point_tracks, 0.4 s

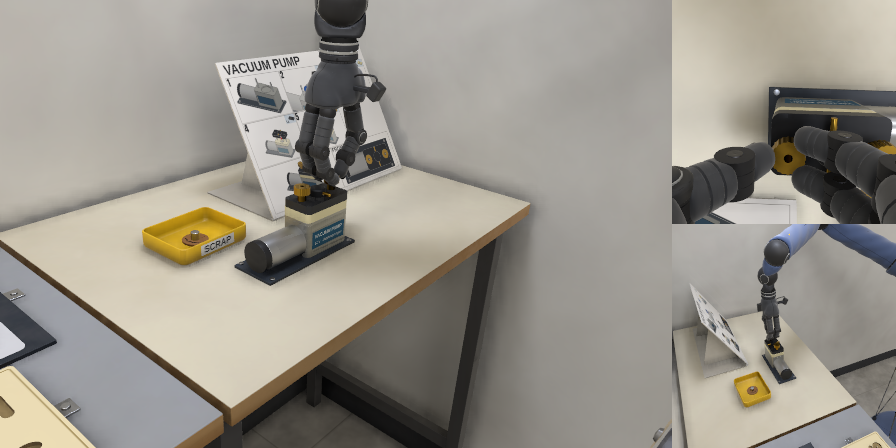R -5 -91 943, -5 90 43, -66 29 -69, 12, tips 0 -18 176, 15 16 177, -15 17 177. Base. Camera 444, 5 -91 -42
0: (335.6, 96.1, 0.892)
1: (338.6, 166.2, 0.955)
2: (325.7, 170.6, 0.932)
3: (0.000, -0.018, 0.176)
4: (0.015, 0.016, 0.177)
5: (-0.015, 0.017, 0.177)
base: (0.000, 0.000, 0.000)

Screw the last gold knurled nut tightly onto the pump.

0: (336.2, 96.0, 0.891)
1: (338.8, 168.6, 0.942)
2: (326.6, 168.5, 0.940)
3: (0.000, -0.002, 0.169)
4: (0.015, 0.003, 0.172)
5: (-0.015, 0.004, 0.173)
